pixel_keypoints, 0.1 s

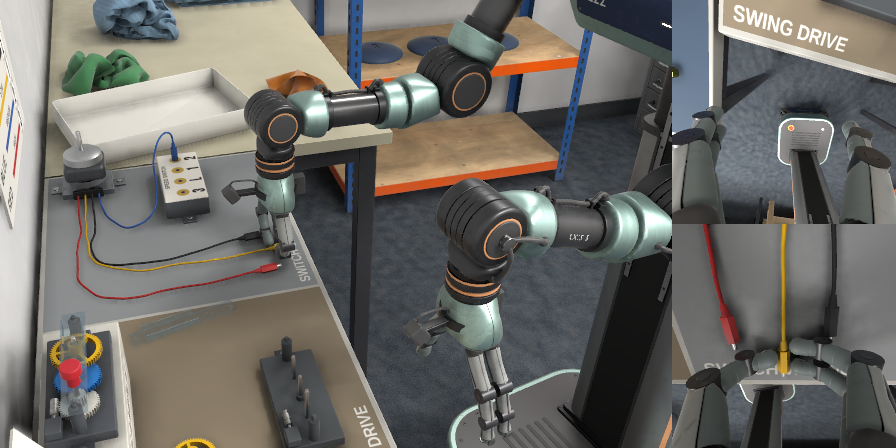R -95 40 1228, -1 83 56, -34 -53 78, 12, tips 0 -15 129, 12 13 131, -12 14 130. L 146 192 893, -1 83 56, -46 -50 73, 126, tips 0 75 145, 12 -74 147, -12 -74 147. Base. Camera 724, 1 -83 -56

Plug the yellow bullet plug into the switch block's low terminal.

R439442500443541502440529498t500503500i500495500m500495500 L631623500 B500500500
